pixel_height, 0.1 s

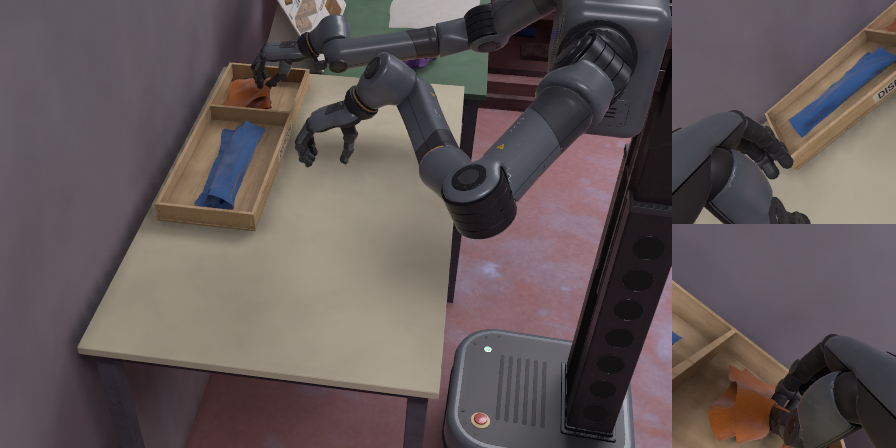R -174 1062 1785, -37 93 6, -91 -38 15, 0, tips 17 41 121, 24 57 124, 6 59 124, -13 53 121. L -16 936 1311, -3 100 0, 98 3 -20, 45, tips 17 -16 124, 26 -78 125, 6 -78 125, -15 -78 121. Base. Camera 1120, 0 65 76, 100 0 0

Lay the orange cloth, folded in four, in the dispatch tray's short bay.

R270088043500500500499t502509497i500494498m500496498r500500499 L327153183500500500501t500500500i500500500m500500500r500500500 B500500500
